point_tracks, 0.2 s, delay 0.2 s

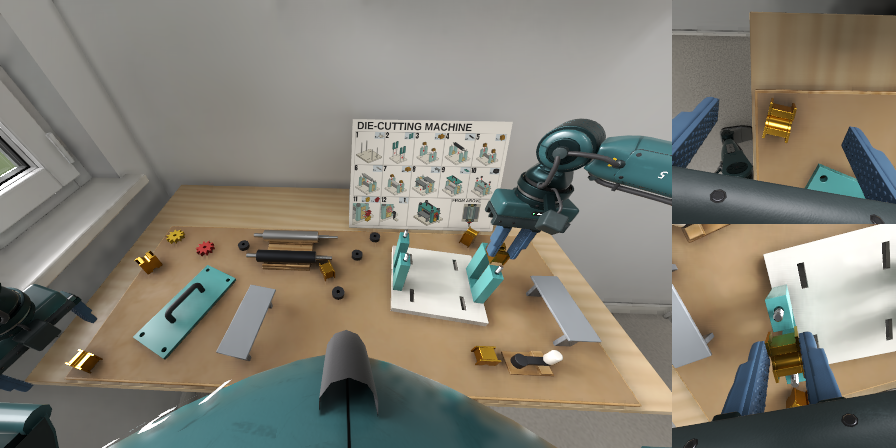R 321 51 481, -2 77 64, -98 -12 12, 26. L -484 216 435, -19 67 72, 24 -67 70, 104. Base. Camera 540, 0 -71 -71
0: (535.1, 197.3, 0.404)
1: (515.0, 250.9, 0.479)
2: (489.2, 247.6, 0.484)
10: (3.5, 319.6, 0.349)
11: (89.2, 314.0, 0.478)
12: (15.7, 387.4, 0.392)
base: (0.000, 0.000, 0.000)

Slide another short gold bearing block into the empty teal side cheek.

0: (533.7, 199.3, 0.406)
1: (506.6, 251.2, 0.483)
2: (495.6, 249.8, 0.485)
10: (14.1, 324.6, 0.361)
11: (85.4, 327.7, 0.476)
12: (38.0, 376.2, 0.417)
